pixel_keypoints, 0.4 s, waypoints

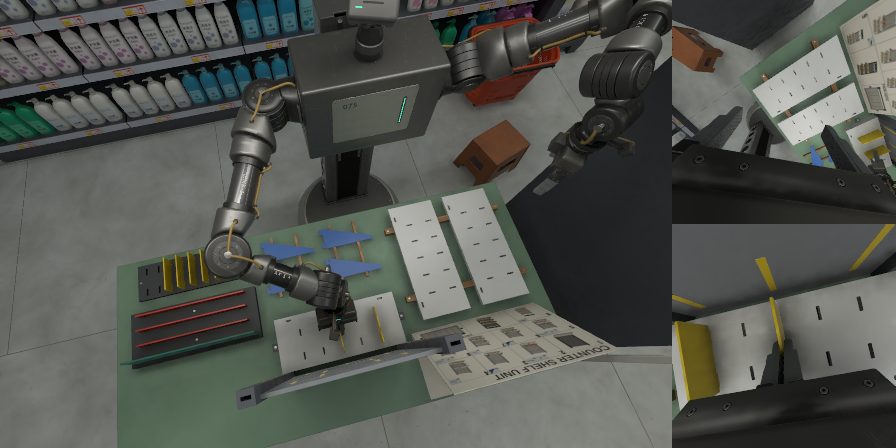R 11 326 1023, 11 72 69, -97 22 -8, 3. L 523 -129 829, 1 36 93, -52 80 -31, 110. Base. Camera 1109, -1 -36 -93

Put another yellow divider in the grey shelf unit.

R498627502509655505495661503 L742379500701452500718393500 B500500500
